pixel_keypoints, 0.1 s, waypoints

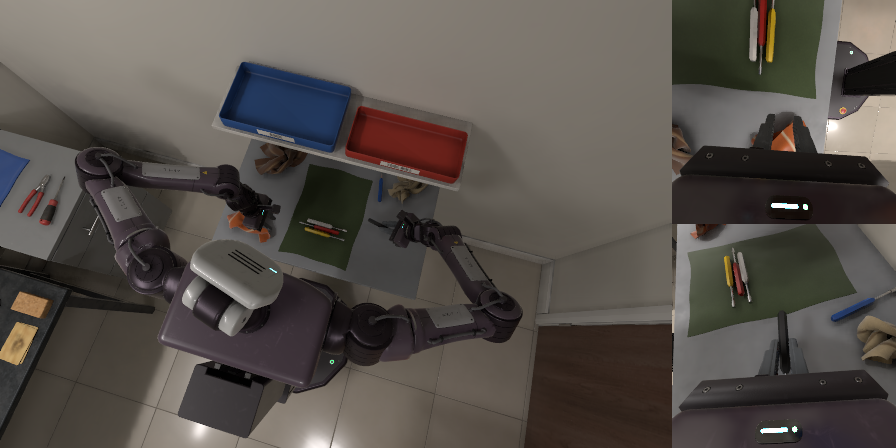R 171 10 1273, -59 -10 80, 48 -85 24, 14. L -224 -5 1228, 25 34 91, -29 92 -26, 26. Base. Camera 2041, 0 -28 -96

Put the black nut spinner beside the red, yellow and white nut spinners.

R558507490532505492535497490 L418476500431506500436487500 B500500500
